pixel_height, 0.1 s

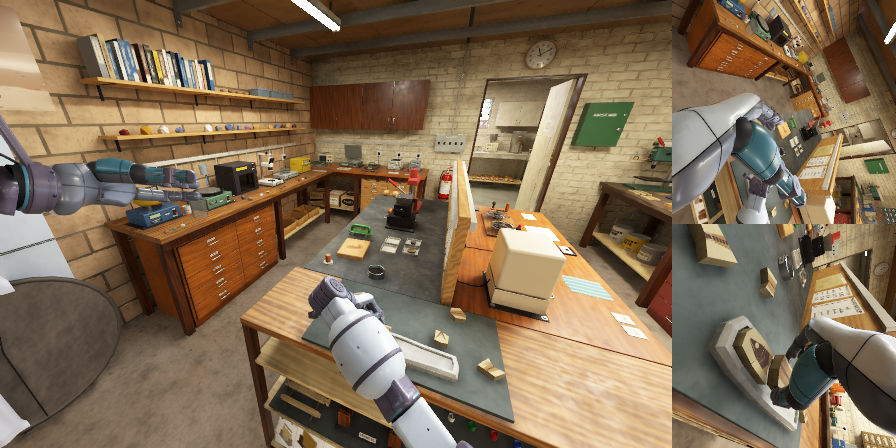R 140 627 595, 59 77 -25, 42 -2 91, 33, tips 22 21 153, 21 94 155, 9 55 79. L -273 108 442, 88 14 45, 47 -35 -81, 119, tips 21 14 152, 30 -130 154, 6 -130 154. Camera 700, 0 39 92, 100 0 0

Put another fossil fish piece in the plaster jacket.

R377331061500500500485t500511499i501488499m500500500 L187183592
